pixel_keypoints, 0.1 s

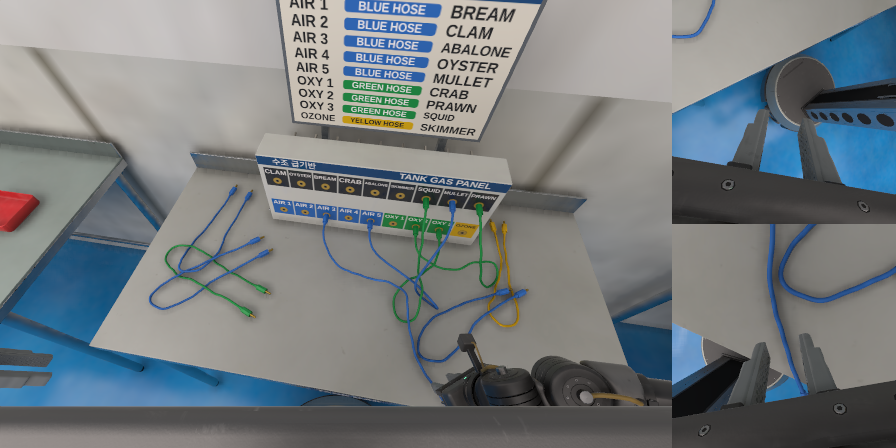R 231 340 651, -18 36 92, 89 -33 30, 30. L -491 241 508, 54 41 74, 59 44 -68, 30. Base. Head 0 54. Camera 790, 0 -58 -81

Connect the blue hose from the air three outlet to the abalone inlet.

R639748509598743509613728505 L118707500 E499501
